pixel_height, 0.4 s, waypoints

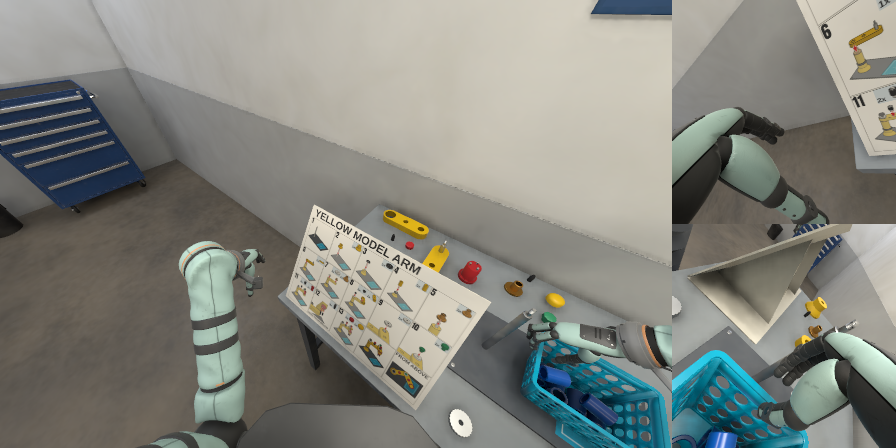R 423 497 144, -1 100 0, -76 -1 65, 30, tips 12 18 104, 18 60 105, 3 61 106. L -212 506 328, 0 100 0, -3 0 -100, 81, tips 13 10 103, 18 -89 104, 3 -90 105. Base. Head 2 40. Camera 632, 0 70 72, 100 0 0

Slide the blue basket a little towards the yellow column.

R540354109500501500493t500503501i500497500m500497499 L255274125500500500500 B500500500
